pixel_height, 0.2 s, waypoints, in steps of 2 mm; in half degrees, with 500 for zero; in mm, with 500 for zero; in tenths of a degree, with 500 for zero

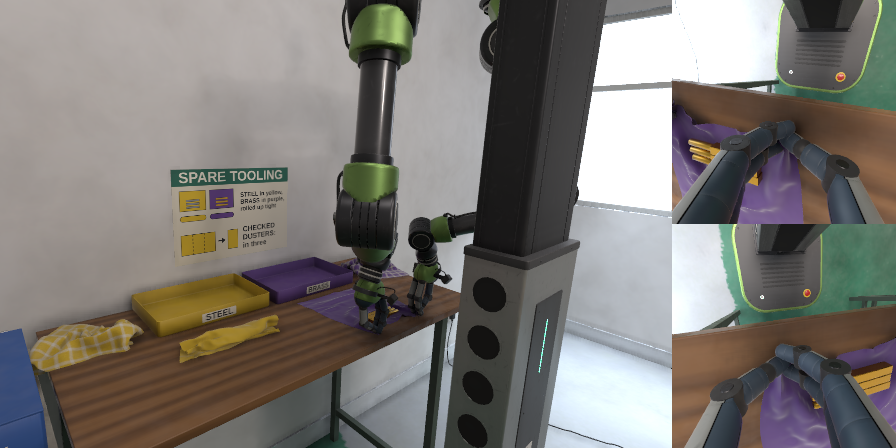R 264 484 1108, -17 97 -15, -72 -23 -65, 0, tips 0 -3 145, 12 0 146, -12 5 147. L 125 484 984, 23 95 21, -71 31 -63, 0, tips 0 4 145, 12 2 145, -12 -6 148. Base. Camera 1344, 1 21 98, 100 -4 0

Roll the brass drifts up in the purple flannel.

R423311430499500501500t500524485i500483490m500479489 L380328430500500500500t500476485i500516491m500523487 B500500500
